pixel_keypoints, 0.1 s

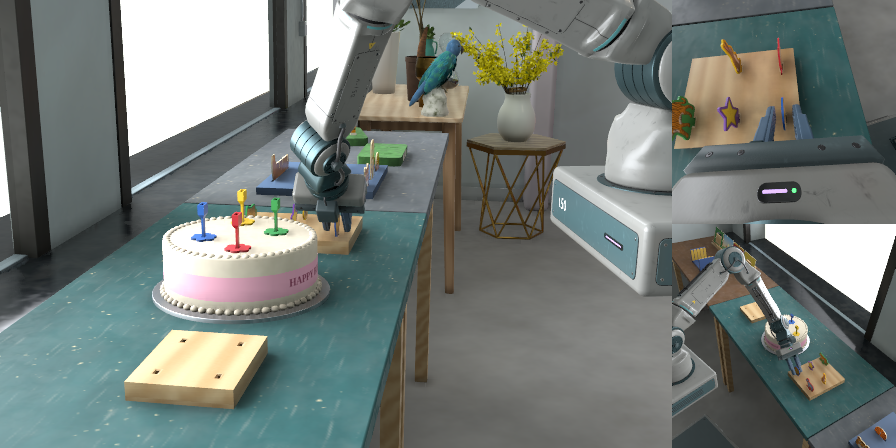R 2 -2 1495, 11 50 86, 99 5 -16, 24. Camera 429, 0 -97 -26

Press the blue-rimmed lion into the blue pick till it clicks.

R492440500494497499506497501
